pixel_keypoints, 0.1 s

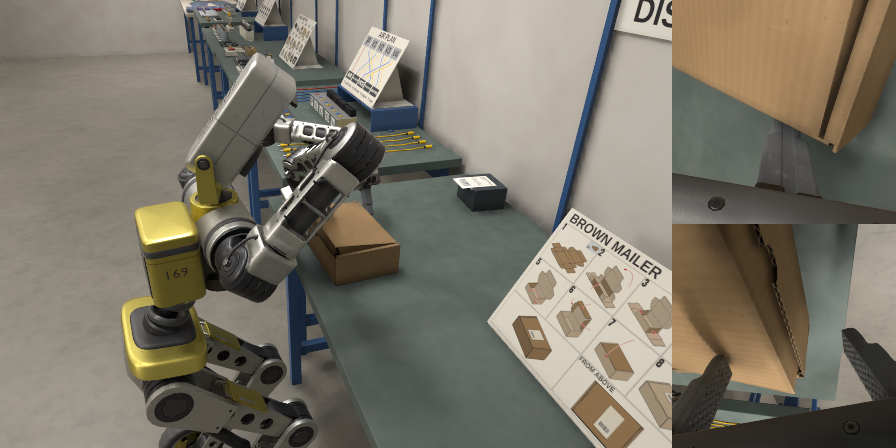R -69 -26 1328, 7 53 84, -91 38 -17, 92. L 93 -36 1423, 15 98 -14, -29 18 94, 0. Base. Camera 724, 1 -87 -48

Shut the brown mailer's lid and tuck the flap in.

R467452506490480505455502505 L525419500529480503533477497 B500500500
